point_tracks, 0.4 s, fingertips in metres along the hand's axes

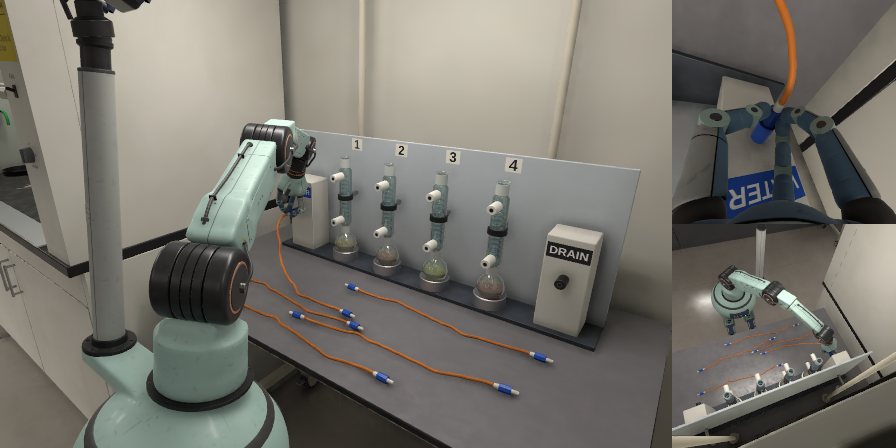R -158 -48 1457, -22 72 66, -70 -59 41, 7, tips 0 -25 145, 5 0 146, -4 0 146. Base. Camera 629, -1 -94 -35
0: (292.7, 179.9, 1.378)
1: (289.8, 210.8, 1.451)
2: (284.5, 206.2, 1.462)
3 thumb: (0.000, -0.025, 0.145)
4 index: (0.005, 0.000, 0.146)
5 middle: (-0.004, 0.000, 0.146)
base: (0.000, 0.000, 0.000)

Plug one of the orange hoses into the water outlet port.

0: (293.1, 179.8, 1.377)
1: (294.3, 213.8, 1.445)
2: (281.2, 202.4, 1.471)
3 thumb: (0.000, 0.009, 0.124)
4 index: (-0.037, -0.020, 0.098)
5 middle: (0.036, -0.021, 0.098)
